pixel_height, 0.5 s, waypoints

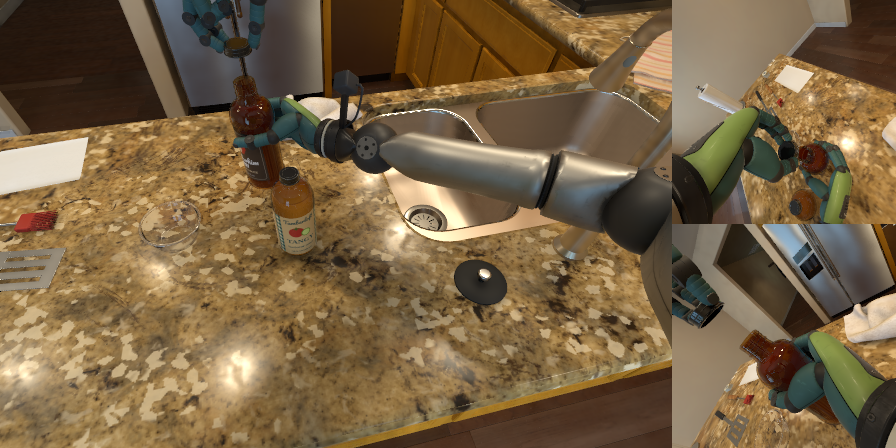R -153 349 488, -97 15 -17, -17 0 99, 45, tips 15 12 123, 21 72 124, 4 73 125, -13 77 121, -28 83 109. L -133 209 487, 1 100 1, 100 -1 -5, 27, tips 17 -23 124, 24 -64 125, 6 -67 125, -10 -43 56, -22 -42 50. Head -2 50. Camera 517, 0 77 64, 100 0 0

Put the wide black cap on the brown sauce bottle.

R240127168500500499486t502533494i499480495m501490497r501494499l500497500 L242061274501499512485t501474492i498513496m500513495r500500500l500500500
